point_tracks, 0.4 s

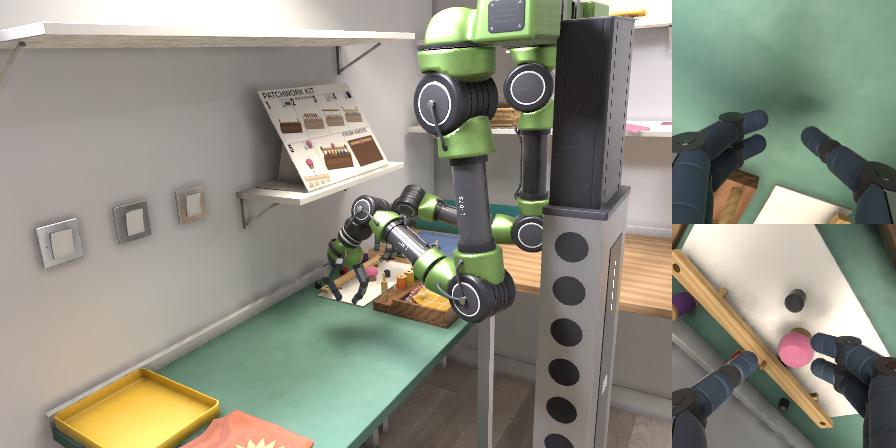R 146 90 1728, -22 86 46, 36 51 -79, 43, tips 0 -30 146, 12 30 146, -12 29 146. L 29 183 1376, 5 96 28, -96 -3 28, 27, tips 0 23 146, 12 -21 147, -12 -22 147. Base. Camera 670, -6 -96 -28
0: (390.3, 218.8, 1.673)
1: (376.4, 245.9, 1.753)
2: (384.6, 256.7, 1.704)
3: (0.000, -0.030, 0.146)
4: (0.012, 0.030, 0.146)
5: (-0.012, 0.029, 0.146)
10: (344.1, 250.2, 1.342)
11: (337.5, 294.0, 1.383)
12: (355.4, 295.2, 1.369)
13: (0.000, 0.023, 0.146)
14: (0.012, -0.021, 0.147)
15: (-0.012, -0.022, 0.147)
base: (0.000, 0.000, 0.000)

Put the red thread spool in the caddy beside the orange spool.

0: (381.3, 220.0, 1.708)
1: (366.7, 243.6, 1.795)
2: (370.3, 255.3, 1.744)
10: (344.2, 250.2, 1.342)
11: (337.6, 294.0, 1.382)
12: (355.3, 295.2, 1.369)
13: (0.000, 0.023, 0.145)
